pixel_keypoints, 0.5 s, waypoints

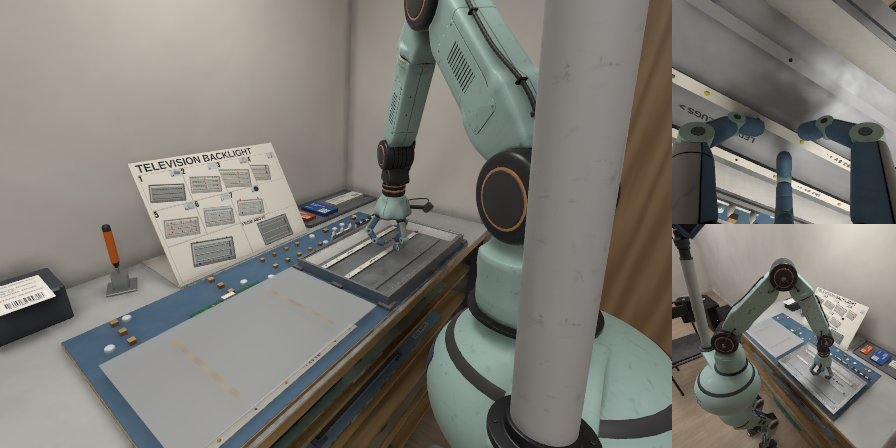R 152 59 959, 2 92 40, -63 33 -71, 38, tips 0 -32 135, 21 12 133, -21 13 133. Base. Camera 440, 1 -93 -37

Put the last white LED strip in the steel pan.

R557450486559509484550518489t500506498i500500500m500500500 B500500500
